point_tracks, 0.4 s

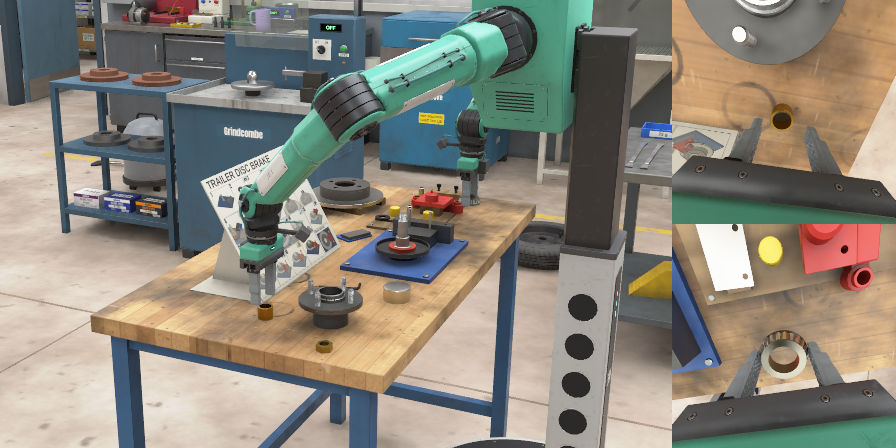R 366 -70 2598, 0 95 31, 42 -28 87, 59. L -155 149 2014, 0 95 30, -41 27 -87, 54. Base. Camera 806, 0 -95 -30
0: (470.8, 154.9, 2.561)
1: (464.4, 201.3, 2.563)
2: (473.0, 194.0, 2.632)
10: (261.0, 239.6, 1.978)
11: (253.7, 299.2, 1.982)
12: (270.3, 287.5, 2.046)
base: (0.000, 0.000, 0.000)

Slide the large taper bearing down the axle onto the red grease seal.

0: (453.0, 151.1, 2.479)
1: (447.0, 198.6, 2.485)
2: (455.1, 192.1, 2.545)
10: (260.9, 239.9, 1.977)
11: (253.6, 299.4, 1.981)
12: (270.2, 287.7, 2.046)
